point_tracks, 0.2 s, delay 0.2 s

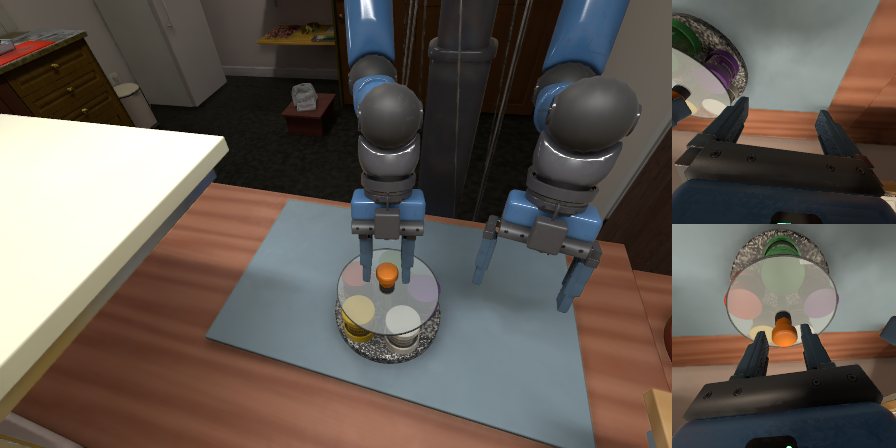R 75 70 503, 5 90 44, 99 2 -15, 46. L 249 83 455, -7 88 47, 88 27 -38, 94. Base. Camera 553, -10 -69 -72
0: (386.8, 195.1, 0.450)
1: (363.2, 269.0, 0.508)
2: (407.8, 270.9, 0.498)
10: (552.0, 204.1, 0.398)
11: (567.4, 299.5, 0.433)
12: (475.1, 270.7, 0.477)
base: (0.000, 0.000, 0.000)

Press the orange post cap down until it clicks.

0: (386.8, 198.2, 0.457)
1: (371.4, 271.1, 0.513)
2: (399.5, 272.3, 0.506)
10: (551.9, 204.1, 0.398)
11: (567.3, 299.5, 0.433)
12: (475.0, 270.7, 0.477)
